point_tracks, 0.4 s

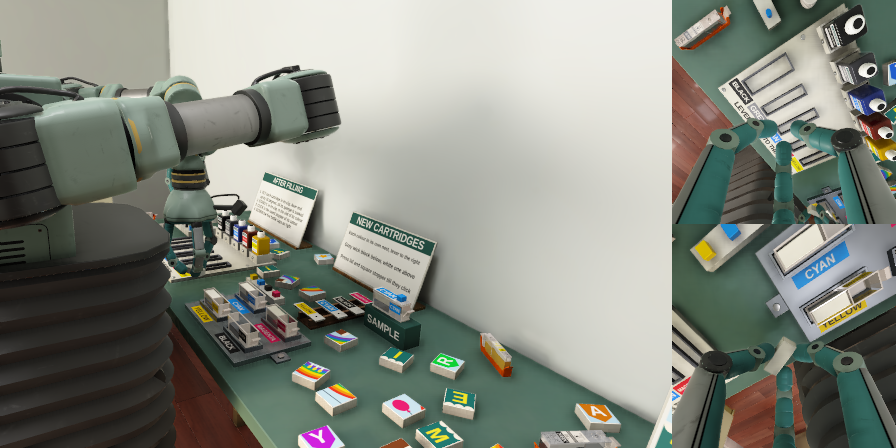R -269 80 906, -3 98 22, -47 18 -86, 21, tips 0 -20 146, 16 10 146, -15 9 145. L -359 -59 1156, -5 96 26, 83 -10 54, 17, tips 0 16 147, 14 -8 147, -14 -9 146. Base. Camera 390, 5 -96 -26
0: (189.0, 202.8, 0.880)
1: (199.4, 263.2, 0.923)
2: (183.3, 268.8, 0.888)
3: (0.000, -0.020, 0.146)
4: (0.016, 0.010, 0.146)
5: (-0.015, 0.009, 0.145)
10: (183.1, 148.0, 1.125)
11: (192.4, 197.9, 1.166)
12: (176.9, 199.1, 1.146)
13: (0.000, 0.016, 0.147)
14: (0.014, -0.008, 0.147)
15: (-0.014, -0.009, 0.146)
base: (0.000, 0.000, 0.000)

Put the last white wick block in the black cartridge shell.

0: (211.6, 216.3, 0.800)
1: (220.7, 283.3, 0.836)
2: (207.4, 287.0, 0.817)
3: (0.000, -0.017, 0.145)
4: (0.014, 0.007, 0.145)
5: (-0.014, 0.008, 0.145)
10: (183.3, 147.9, 1.124)
11: (192.6, 197.8, 1.165)
12: (177.1, 199.0, 1.145)
14: (0.014, -0.009, 0.146)
